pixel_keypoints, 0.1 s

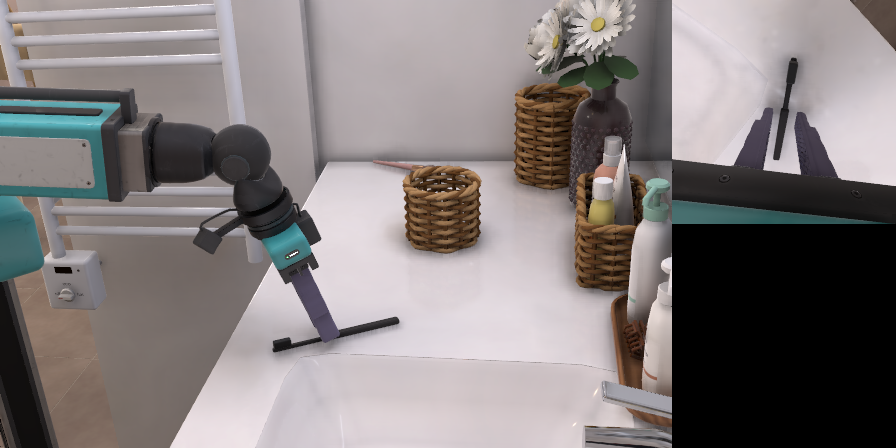R -17 133 1123, 36 80 47, -30 -38 88, 30. Camera 613, -8 -91 -42

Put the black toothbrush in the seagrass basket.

R454549504494666504483640504
